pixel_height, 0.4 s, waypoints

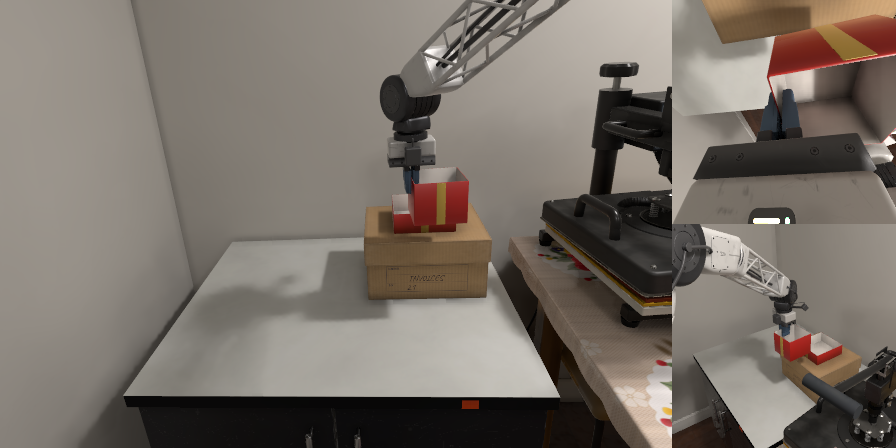R 141 301 936, 0 100 0, 100 0 -3, 3. Camera 611, -3 37 93, 100 7 0

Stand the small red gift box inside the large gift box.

R401163325501505499501
